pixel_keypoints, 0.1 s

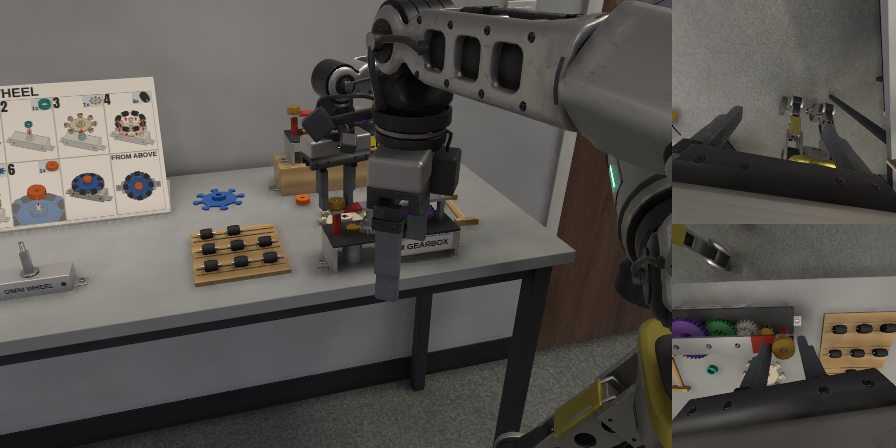R 0 -42 985, 1 89 46, -89 21 -40, 37. L 67 31 558, 0 89 46, 34 -43 83, 110. Base. Camera 542, 0 -89 -46

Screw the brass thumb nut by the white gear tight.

R499366501508455510489472492 L572374500 B500500500
